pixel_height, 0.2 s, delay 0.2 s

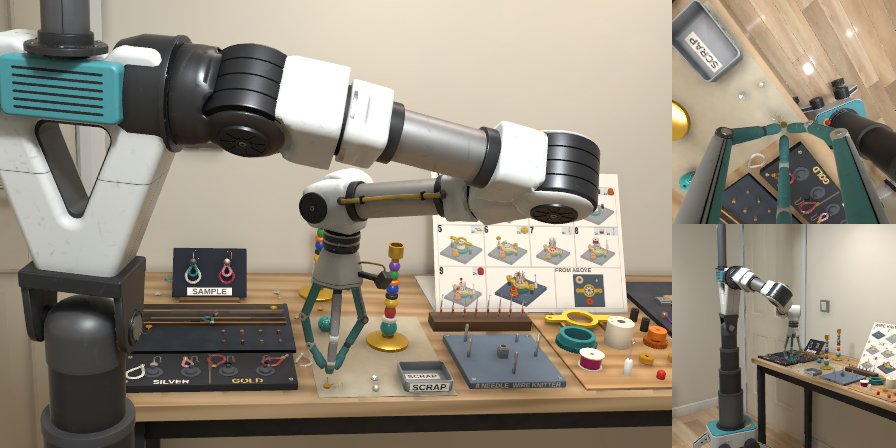R 35 673 1211, -2 100 -5, -86 -4 -51, 11, tips 0 -12 199, 10 6 199, -10 6 199. Base. Camera 720, 2 33 94, 100 -7 0

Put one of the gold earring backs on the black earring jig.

R326376022500500500499t500500500i500500500m500500500 B500500500
